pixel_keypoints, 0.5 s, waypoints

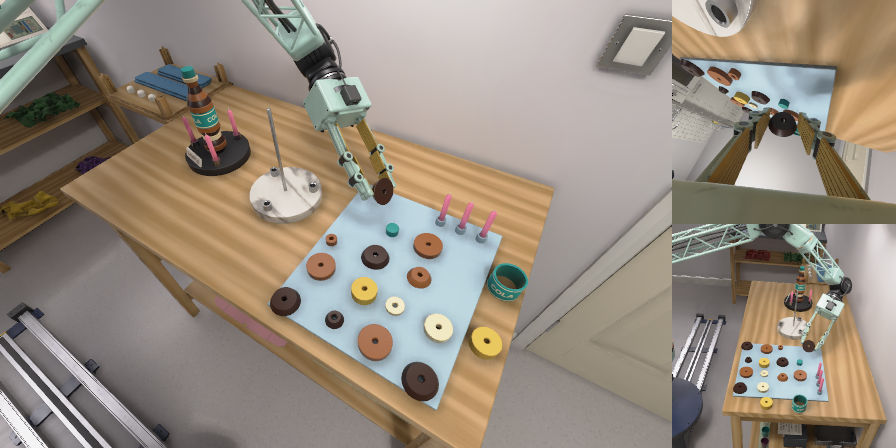R 86 -88 706, 41 91 -10, 79 -30 53, 56. Camera 567, -3 -64 -76

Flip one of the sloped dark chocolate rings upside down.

R515384531524461546550446517
